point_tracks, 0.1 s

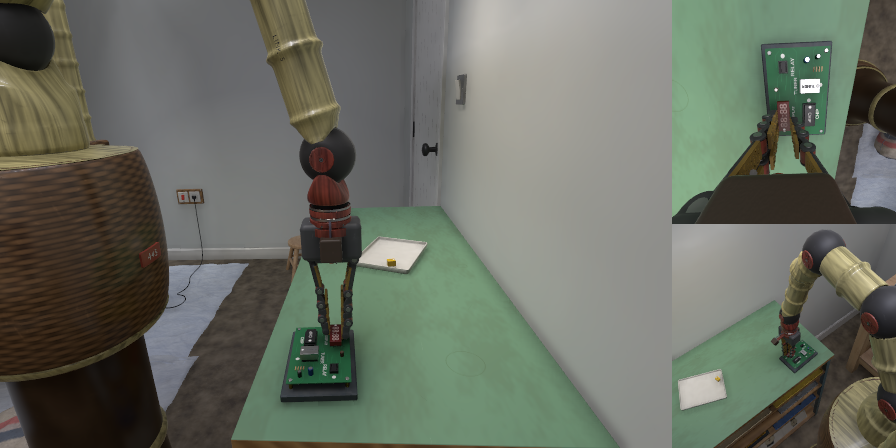R -1 164 636, 4 95 31, -100 4 2, 18. Base. Camera 405, -4 -95 -31
0: (331.3, 254.7, 0.599)
1: (345.7, 320.4, 0.636)
2: (323.2, 321.1, 0.636)
base: (0.000, 0.000, 0.000)

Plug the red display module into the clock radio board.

0: (330.7, 256.7, 0.601)
1: (339.8, 322.3, 0.637)
2: (327.9, 322.7, 0.638)
